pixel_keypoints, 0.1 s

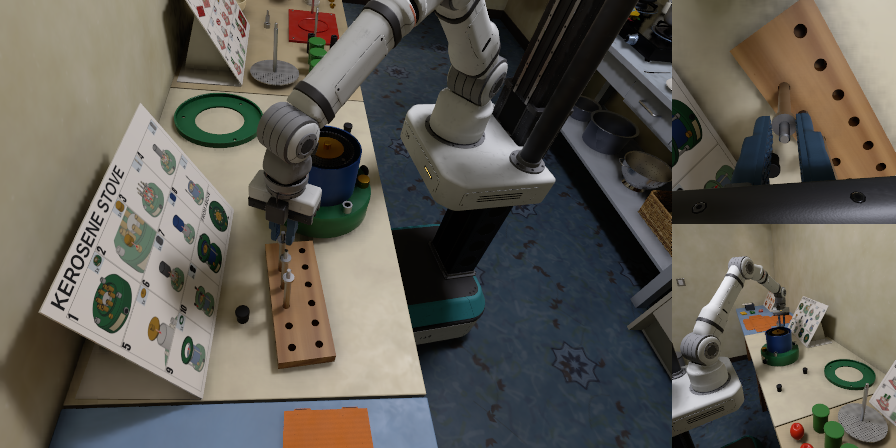R -96 20 774, -13 67 73, 95 30 -11, 18. Base. Camera 722, 13 -67 -73

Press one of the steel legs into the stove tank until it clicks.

R449442499441512498451517501
